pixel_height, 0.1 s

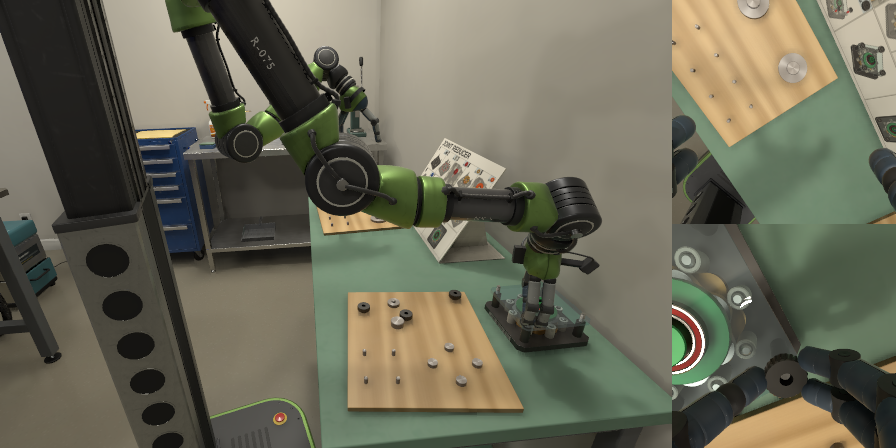R 353 439 544, -4 99 -11, -28 -11 -95, 19, tips 0 -19 145, 12 17 146, -12 18 146. L 64 209 1118, 15 98 8, 87 -10 -48, 111, tips 0 65 146, 12 -64 147, -12 -64 147. Base. Camera 515, -1 41 91, 100 3 0

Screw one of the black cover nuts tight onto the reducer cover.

R529313076501575499485t500510497i500494498m500494498 L358137306500500500501t500501500i500499500m500500500 B500500500
